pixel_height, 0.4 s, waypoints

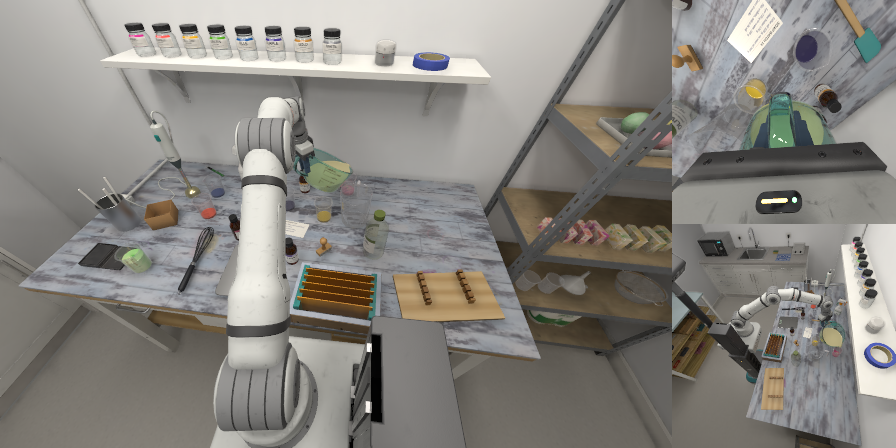R -116 544 796, 9 99 7, -58 -1 82, 23. Base. Head -84 47. Camera 757, 0 73 68, 100 0 0

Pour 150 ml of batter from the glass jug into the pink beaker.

R305165222502500498477 B500500500
